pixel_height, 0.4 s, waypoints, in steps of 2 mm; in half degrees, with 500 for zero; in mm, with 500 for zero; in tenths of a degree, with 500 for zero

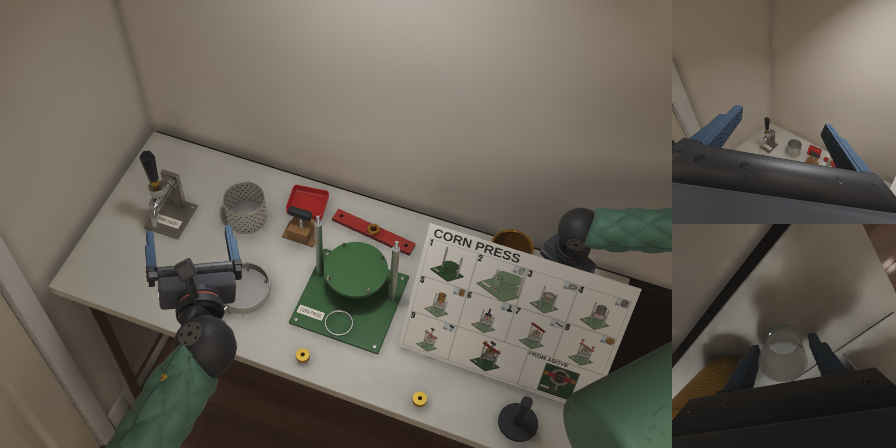R 483 1631 976, 0 100 0, 62 0 -78, 66. L -236 1101 743, -21 12 97, 97 15 19, 110. Base. Camera 2482, -1 82 57, 100 1 0

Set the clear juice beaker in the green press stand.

R557282425500500500481 L189237690500500500500 B500500500
